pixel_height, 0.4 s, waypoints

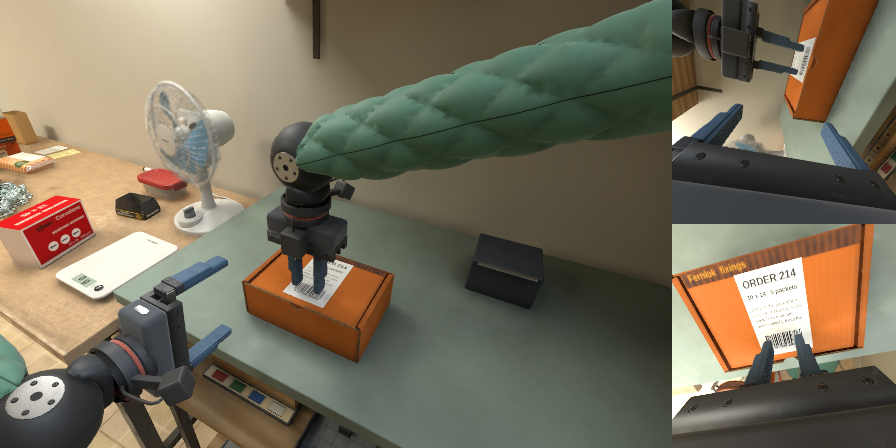R -36 357 406, 0 100 1, 89 0 -45, 30. L -157 340 341, 46 14 88, -7 99 -12, 110. Base. Camera 452, 1 52 85, 100 -3 0

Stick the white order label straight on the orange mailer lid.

R307286082500500500500 L218299112500499500501 B500500500
